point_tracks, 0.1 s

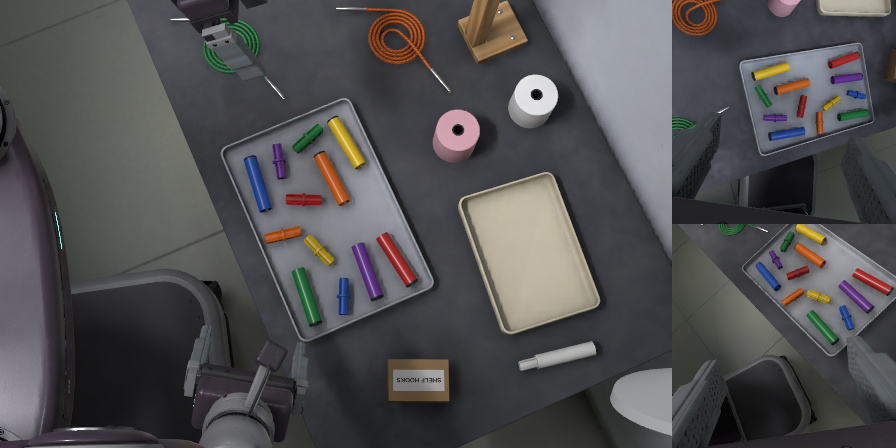R -93 139 1107, 2 -44 90, 98 19 7, 94. L -97 -221 1159, 40 42 82, 1 89 -46, 94. Base. Camera 1370, 0 -23 -97
0: (240.1, 415.8, 1.000)
1: (199.8, 339.7, 1.103)
2: (301.8, 357.9, 1.112)
10: (197.9, -34.1, 1.062)
11: (249.3, 71.8, 1.133)
12: (252.1, -7.1, 1.186)
base: (0.000, 0.000, 0.000)

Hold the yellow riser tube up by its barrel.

0: (243.1, 366.4, 1.009)
1: (200.9, 304.5, 1.117)
2: (300.3, 328.4, 1.128)
10: (213.4, -24.0, 1.090)
11: (256.9, 82.6, 1.159)
12: (273.4, 4.9, 1.210)
